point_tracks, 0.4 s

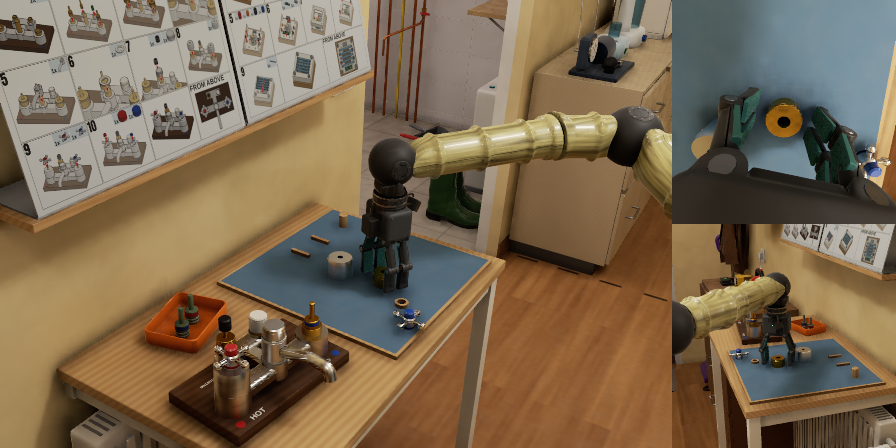R 93 94 1445, -4 89 46, 48 42 -77, 68. Base. Camera 781, 3 -89 -46
0: (387.4, 216.4, 1.389)
1: (371.3, 261.3, 1.479)
2: (395.7, 282.9, 1.411)
base: (0.000, 0.000, 0.000)

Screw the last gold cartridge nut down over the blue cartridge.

0: (387.7, 218.1, 1.391)
1: (371.5, 262.9, 1.481)
2: (395.8, 284.6, 1.413)
